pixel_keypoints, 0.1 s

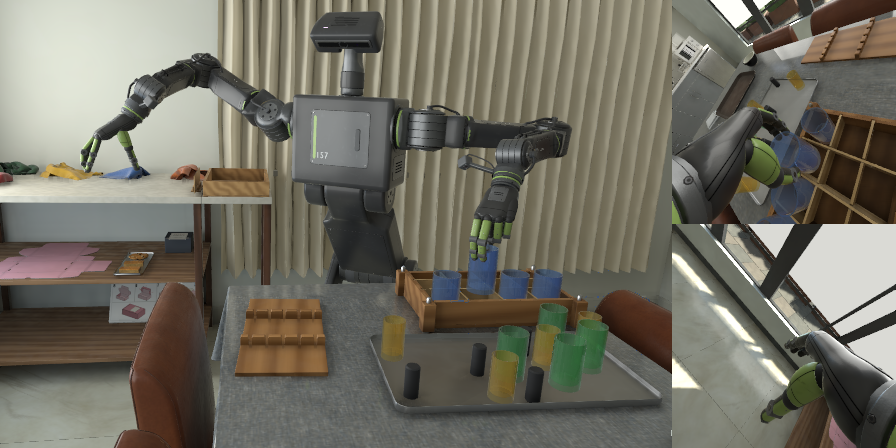R -576 -146 1398, -4 97 23, -87 8 -49, 96, tips 15 -12 123, 21 106 124, 4 106 125, -13 107 122, -28 104 102. L 309 56 1136, -4 97 24, 52 -19 84, 52, tips 15 -12 124, 24 -78 126, 6 -78 125, -10 -42 56, -22 -42 51. Base. Camera 1219, 4 -97 -24

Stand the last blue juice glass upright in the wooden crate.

R274343500t500500500 L652456501650535495642545506t501482498i499510499m500509498r500501501l501500501 B500500500
